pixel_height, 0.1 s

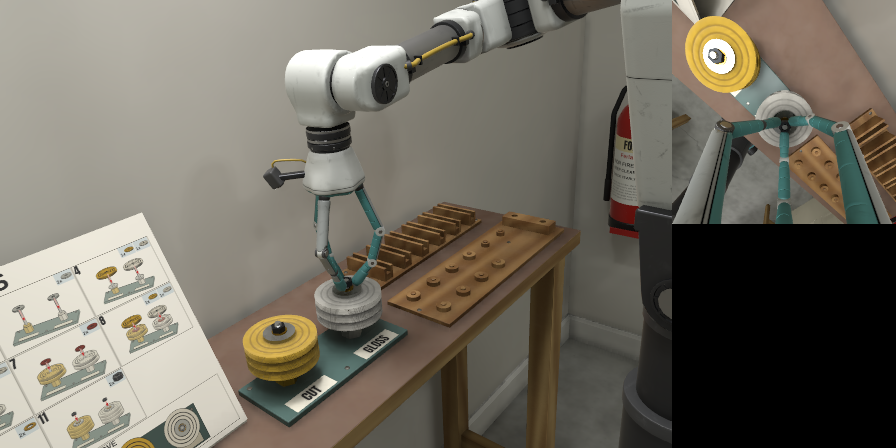R -30 417 762, 0 100 0, 43 0 90, 15, tips 0 -12 199, 12 8 200, -13 8 199. Base. Camera 515, -4 39 92, 99 10 0

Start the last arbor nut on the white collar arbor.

R345279097500438500502t500499500i501501499m499501499
